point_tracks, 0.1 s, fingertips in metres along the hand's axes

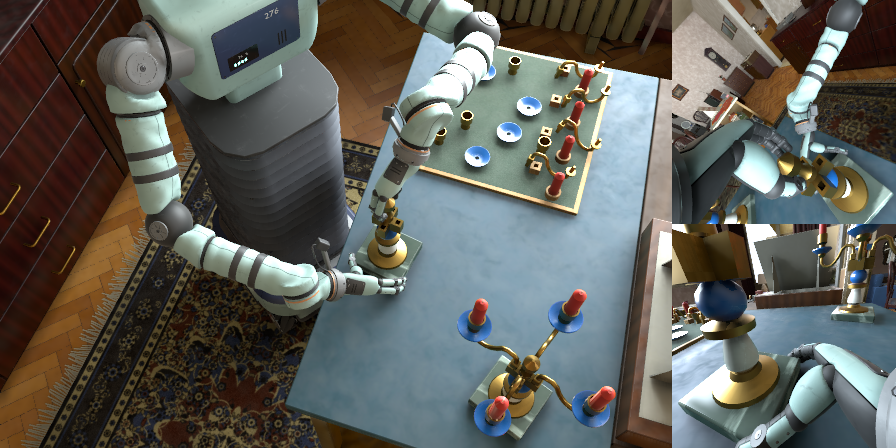R 90 98 1374, 40 -28 87, 88 39 -27, 81, tips 20 -24 96, 19 98 99, 6 98 101. L 97 -37 1216, 7 49 87, 58 -73 37, 34, tips 13 -16 105, 20 -62 105, 6 -62 105. Base. Camera 1258, -6 -50 -87
0: (356.4, 290.3, 1.269)
1: (356.2, 259.4, 1.387)
2: (398.8, 278.9, 1.360)
3 thumb: (0.020, -0.024, 0.096)
4 index: (0.019, 0.098, 0.099)
5 middle: (0.006, 0.098, 0.101)
10: (387.1, 166.7, 1.112)
11: (394.8, 192.8, 1.226)
12: (378.9, 213.4, 1.206)
13 thumb: (0.013, -0.016, 0.105)
14 index: (0.020, -0.062, 0.105)
15 middle: (0.006, -0.062, 0.105)
base: (0.000, 0.000, 0.000)

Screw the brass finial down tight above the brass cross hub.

0: (356.4, 290.3, 1.272)
1: (356.5, 259.8, 1.391)
2: (399.0, 279.0, 1.363)
3 thumb: (0.009, -0.015, 0.100)
4 index: (0.018, 0.074, 0.106)
5 middle: (0.005, 0.082, 0.104)
10: (387.5, 167.2, 1.112)
11: (388.8, 191.4, 1.229)
12: (384.8, 215.7, 1.203)
13 thumb: (0.013, -0.015, 0.105)
14 index: (0.021, -0.063, 0.105)
15 middle: (0.006, -0.062, 0.106)
